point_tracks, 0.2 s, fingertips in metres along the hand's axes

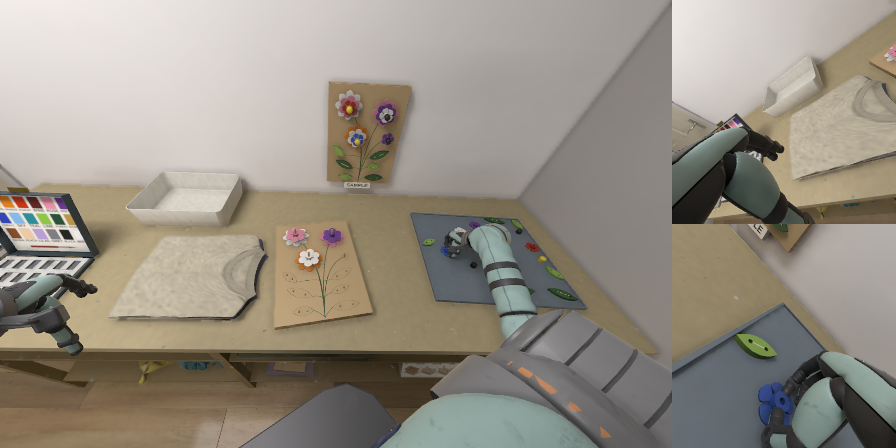R 389 95 780, -5 71 70, 6 -70 71, 7, tips 15 24 90, 15 52 91, 5 36 59. L -384 140 337, -4 71 70, 50 62 -60, 81, tips 13 10 103, 18 -89 104, 3 -90 105. Base. Head -30 40. Camera 607, 5 -71 -70
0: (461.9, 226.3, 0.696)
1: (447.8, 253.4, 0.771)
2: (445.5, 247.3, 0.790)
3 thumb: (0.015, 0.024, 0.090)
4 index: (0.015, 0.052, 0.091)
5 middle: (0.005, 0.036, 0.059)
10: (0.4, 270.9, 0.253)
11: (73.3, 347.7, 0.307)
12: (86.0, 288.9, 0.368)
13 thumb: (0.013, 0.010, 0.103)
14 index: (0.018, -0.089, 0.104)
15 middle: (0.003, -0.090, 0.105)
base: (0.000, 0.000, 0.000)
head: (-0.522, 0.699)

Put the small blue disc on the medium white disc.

0: (461.9, 226.3, 0.696)
1: (447.6, 253.0, 0.772)
2: (445.6, 247.7, 0.789)
3 thumb: (0.015, 0.026, 0.089)
4 index: (0.015, 0.050, 0.090)
5 middle: (0.005, 0.036, 0.056)
10: (0.3, 270.9, 0.253)
11: (73.3, 347.8, 0.307)
12: (86.0, 289.0, 0.368)
